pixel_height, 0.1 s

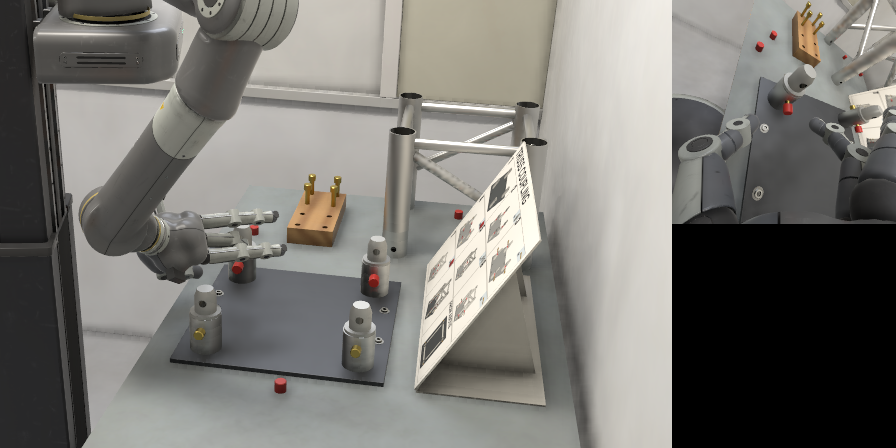R -177 696 1388, 44 57 70, 86 -49 -14, 69, tips 0 -46 176, 30 124 157, 0 46 179, -30 124 157. Base. Camera 775, 2 41 91, 100 -4 0

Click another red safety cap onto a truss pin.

R215252095498487504529t500485500i500500500m500514500r500500500 B500500500
